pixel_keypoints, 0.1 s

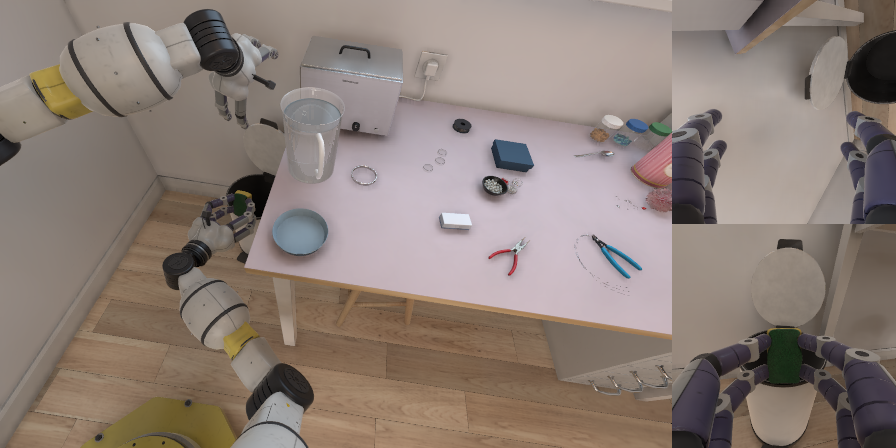R -364 -64 1149, 29 -61 74, 95 27 -16, 43, tips 29 -33 235, 29 36 235, -29 36 235, -29 -36 235. L -270 -436 955, -4 -18 98, -44 89 15, 202, tips 29 117 234, 29 -117 235, -29 -117 235, -29 117 234. Camera 1333, 9 -58 -81

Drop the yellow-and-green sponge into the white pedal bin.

R390480527405456530415462530t500503499i500495499m500495499r500505499 L404275500400341500428241500t500500500i500500499m500500499r500500500
